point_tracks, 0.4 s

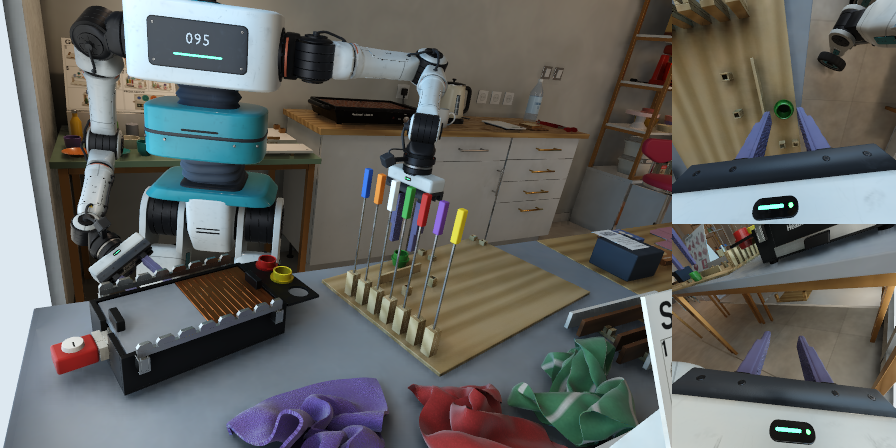R -371 166 967, 79 59 -17, -58 62 -53, 50. L 157 38 1018, -11 92 38, -60 -37 71, 48. Base. Camera 1241, 11 -92 -38
0: (128.0, 265.0, 0.988)
1: (178.8, 287.3, 0.986)
2: (153.8, 309.8, 0.949)
10: (412.1, 190.5, 0.972)
11: (392.6, 233.8, 1.042)
12: (413.5, 245.4, 0.994)
base: (0.000, 0.000, 0.000)

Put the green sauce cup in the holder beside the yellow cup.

0: (128.0, 265.1, 0.988)
1: (178.8, 287.4, 0.986)
2: (153.8, 309.9, 0.949)
10: (409.9, 202.1, 0.982)
11: (390.7, 244.2, 1.053)
12: (411.4, 256.2, 1.005)
